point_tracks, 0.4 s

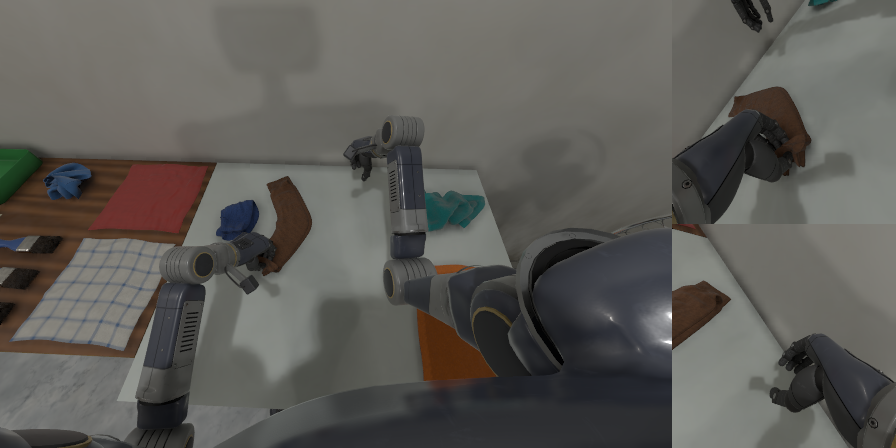R 70 -156 731, -1 53 85, -42 -77 48, 36, tips 15 21 124, 21 72 125, 4 73 125, -13 73 122, -28 75 109. L -191 104 668, 1 53 85, -49 74 -46, 8, tips 16 -40 121, 21 -62 123, 4 -64 123, -13 -64 122, -27 -66 109. Base. Head -17 57. Camera 1432, 0 -54 -84
0: (363.3, 136.0, 0.630)
1: (363.6, 176.5, 0.718)
2: (354.6, 163.6, 0.745)
3: (0.015, 0.021, 0.124)
4: (0.021, 0.072, 0.125)
5: (0.004, 0.073, 0.125)
6: (-0.013, 0.073, 0.122)
7: (-0.028, 0.075, 0.109)
10: (250.2, 240.6, 0.566)
11: (260.3, 266.0, 0.661)
12: (266.8, 257.5, 0.674)
13: (0.016, -0.040, 0.121)
14: (0.021, -0.062, 0.123)
15: (0.004, -0.064, 0.123)
16: (-0.013, -0.064, 0.122)
17: (-0.027, -0.066, 0.109)
base: (0.000, 0.000, 0.000)
head: (-0.298, 0.994)

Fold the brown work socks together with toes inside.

0: (363.2, 136.0, 0.630)
1: (363.5, 176.5, 0.718)
2: (354.6, 163.7, 0.745)
3: (0.015, 0.022, 0.125)
10: (251.7, 239.5, 0.570)
11: (262.3, 263.8, 0.667)
12: (266.9, 257.8, 0.676)
13: (0.017, -0.045, 0.120)
14: (0.021, -0.056, 0.122)
15: (0.004, -0.061, 0.124)
16: (-0.013, -0.059, 0.122)
17: (-0.027, -0.061, 0.109)
